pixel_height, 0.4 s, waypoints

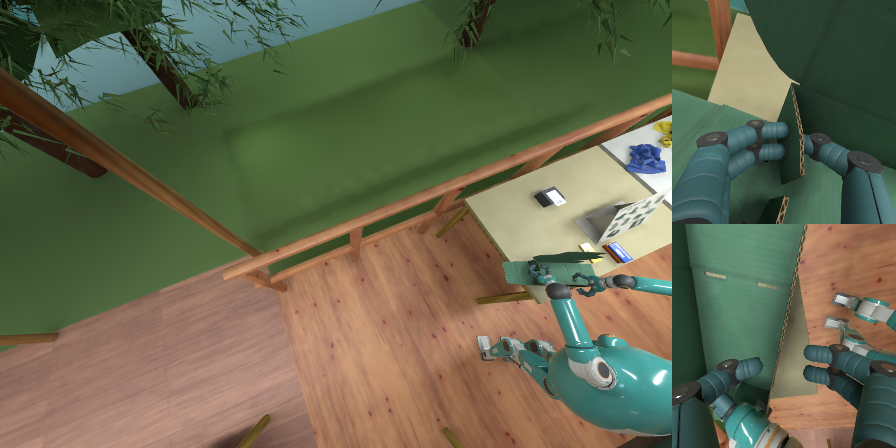R 1382 1517 180, -12 99 4, 19 7 -98, 39, tips 0 -30 129, 12 27 130, -12 26 130. L 1224 1579 318, -4 49 87, 96 -22 17, 0, tips 0 12 129, 12 -4 130, -12 -6 129. Base. Camera 1616, -6 92 38, 100 7 0

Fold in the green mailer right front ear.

R576285105513469501502t500500500i500502500m500502500 L531265025507499500499t500488493i500508495m500512496 B500500500
